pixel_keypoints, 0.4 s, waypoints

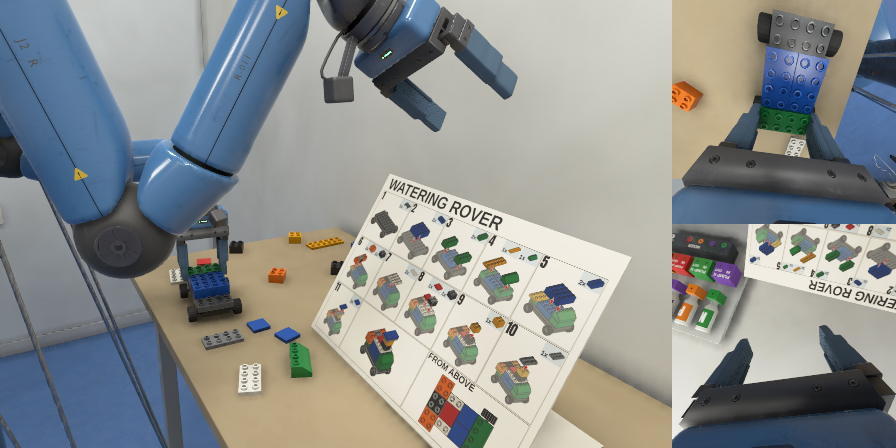R 144 -136 538, 78 51 37, -51 16 85, 94. L -258 89 950, -3 94 33, -91 11 -41, 62. Base. Camera 449, 3 -95 -32

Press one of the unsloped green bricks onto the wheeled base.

R549208501 L364484503349576505387567500 B500500500
